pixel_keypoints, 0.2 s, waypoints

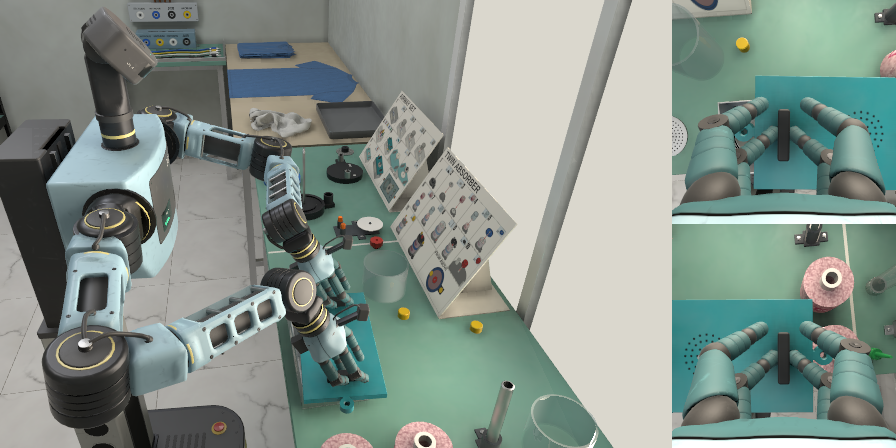R 28 260 938, 47 71 52, 11 54 -84, 32, tips 18 -24 131, 19 24 131, -19 12 131, -19 -13 131. L 7 152 1107, 47 71 52, 11 54 -84, 32, tips 19 24 131, 19 -24 132, -19 -12 131, -19 12 131. Base. Camera 885, 3 -84 -54

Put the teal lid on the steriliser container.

R482654500513699500517732500i500500500m500476487r500525487 L474548500504618500501594500i500500500m500524487r500476487 B487489533
